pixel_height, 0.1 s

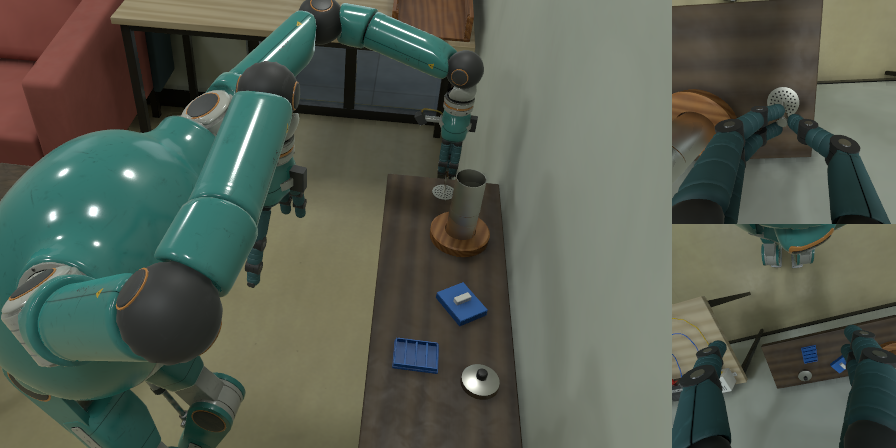R -67 653 694, 0 100 0, 31 0 95, 126, tips 0 -75 146, 12 74 147, -12 74 147. L 265 880 1171, 0 100 0, 22 0 98, 3, tips 0 12 145, 12 -7 147, -12 -9 147. Base. Camera 950, 2 67 74, 100 -3 0

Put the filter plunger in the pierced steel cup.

L448162081500500500497t500496499i500500499m500501499
